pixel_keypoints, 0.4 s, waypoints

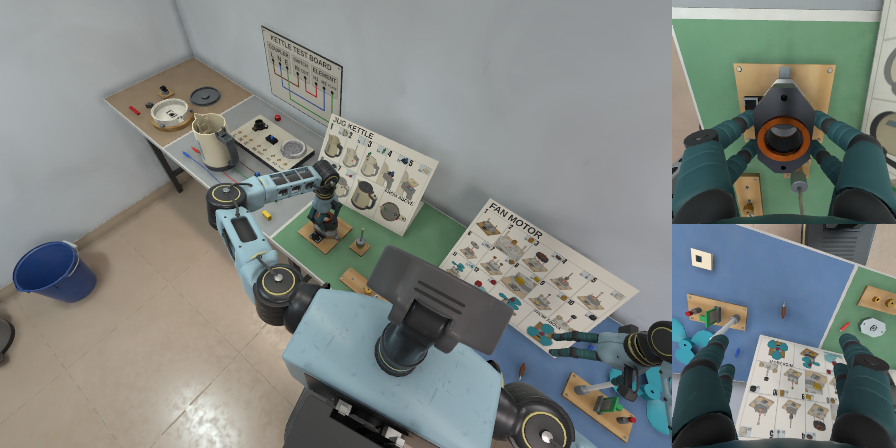R 555 298 719, -5 48 87, -89 -41 18, 112, tips 19 -66 131, 19 66 131, -19 66 131, -19 -66 131. L -37 -22 1136, -2 56 83, 65 -62 43, 52, tips 19 34 130, 19 -34 131, -19 -34 131, -19 34 131. Base. Camera 1020, 2 -56 -83

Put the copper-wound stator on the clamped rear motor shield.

R794688500779721500718678500t500500500i500500500m500500500r500500500 L488466526493490520483505527t500484497i500525494m500525494r500477494
